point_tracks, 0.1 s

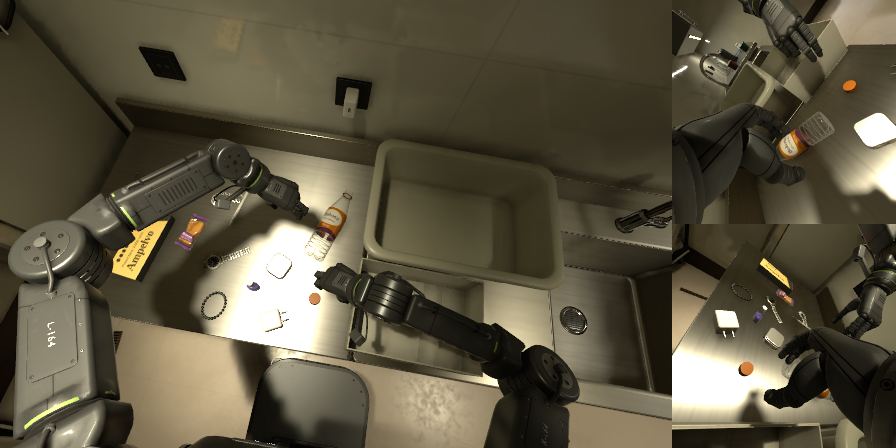R -7 152 720, -5 38 92, -83 -54 18, 46, tips 12 10 104, 20 68 106, 5 69 105, -8 34 55, -18 33 50. L -116 -32 762, 0 27 96, -94 -31 9, 50, tips 13 -8 105, 20 -71 106, 6 -70 105, -8 -34 55, -18 -33 49. Base. Camera 1666, 5 -38 -92
0: (334.4, 279.3, 0.609)
1: (344.2, 299.3, 0.714)
2: (320.0, 282.5, 0.726)
3: (0.012, 0.010, 0.104)
4: (0.020, 0.068, 0.106)
5: (0.005, 0.069, 0.105)
6: (-0.008, 0.034, 0.055)
7: (-0.018, 0.033, 0.050)
10: (276.9, 190.6, 0.646)
11: (272.2, 204.7, 0.765)
12: (299.7, 213.9, 0.759)
13: (0.013, -0.008, 0.105)
14: (0.020, -0.071, 0.106)
15: (0.006, -0.070, 0.105)
16: (-0.008, -0.034, 0.055)
17: (-0.018, -0.033, 0.049)
base: (0.000, 0.000, 0.000)

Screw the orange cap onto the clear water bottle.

0: (334.0, 279.2, 0.609)
1: (343.9, 299.2, 0.714)
2: (319.7, 282.4, 0.726)
6: (-0.008, 0.034, 0.054)
7: (-0.018, 0.033, 0.049)
10: (276.5, 190.6, 0.647)
11: (272.0, 204.7, 0.765)
12: (299.5, 213.9, 0.759)
14: (0.020, -0.072, 0.106)
17: (-0.018, -0.034, 0.049)
